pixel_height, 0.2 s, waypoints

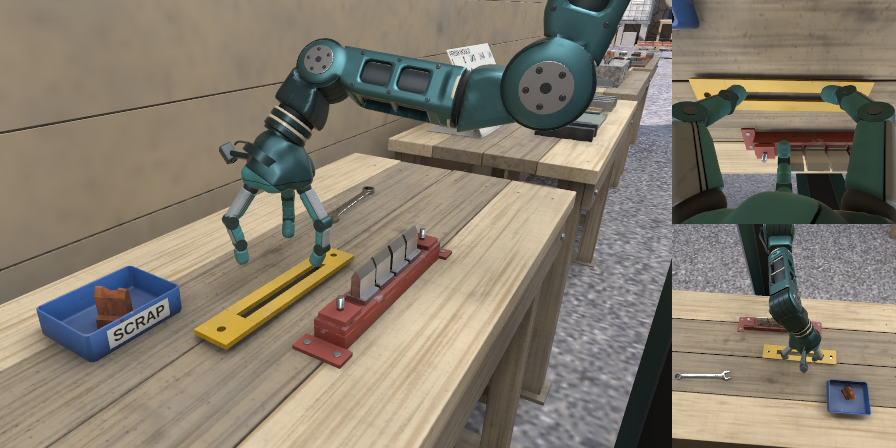R -72 309 636, 0 100 0, 89 0 46, 96, tips 0 -57 153, 49 28 152, -49 28 152. Base. Camera 389, 0 40 92, 100 -1 0

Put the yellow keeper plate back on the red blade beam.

R276247076500500500501t500500500i500500500m500500500 B500500500
